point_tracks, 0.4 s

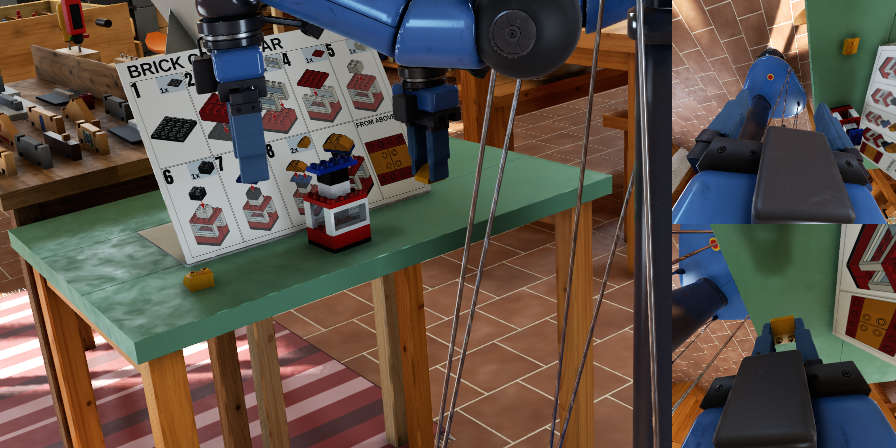R 135 -80 1335, 10 93 34, -53 -24 81, 31. L -93 -72 1009, 10 94 34, -17 -32 93, 94. Base. Camera 460, -10 -94 -34
0: (423.3, 85.1, 1.294)
1: (439.9, 170.8, 1.315)
2: (418.2, 164.0, 1.356)
10: (233.4, 46.1, 0.968)
11: (244.7, 144.1, 1.062)
12: (253.7, 170.5, 0.955)
base: (0.000, 0.000, 0.000)

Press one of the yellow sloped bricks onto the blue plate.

0: (370.0, 49.4, 1.242)
1: (382.3, 137.3, 1.275)
2: (373.6, 135.1, 1.291)
10: (232.7, 46.3, 0.968)
11: (244.2, 144.3, 1.062)
12: (253.1, 170.7, 0.956)
